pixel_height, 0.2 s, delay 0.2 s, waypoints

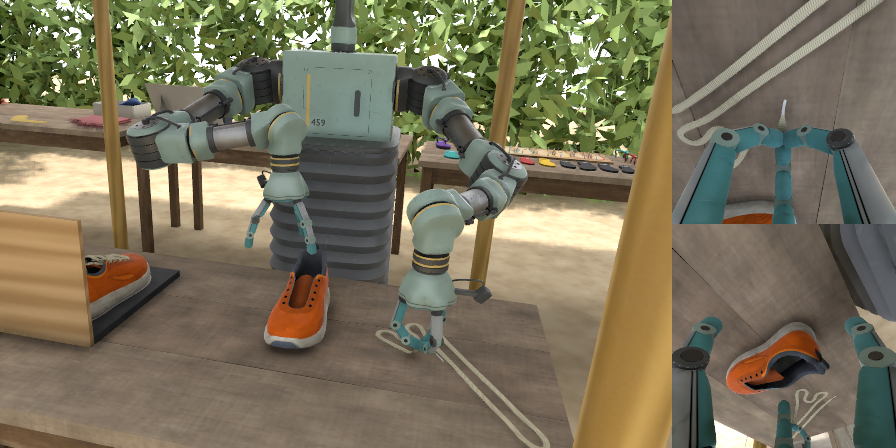R -85 407 1097, 6 100 -7, 98 -5 18, 142, tips 0 -82 146, 71 41 147, -71 41 146. L 172 499 832, 1 100 -1, 28 -1 -96, 0, tips 0 6 135, 7 -4 134, -6 -4 135. Base. Camera 535, 1 32 95, 100 -5 0

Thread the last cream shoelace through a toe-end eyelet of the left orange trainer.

R287238128t500499500i500501500m500500501 L398325066497417499500t500493495i491506493m508506493 B500500500
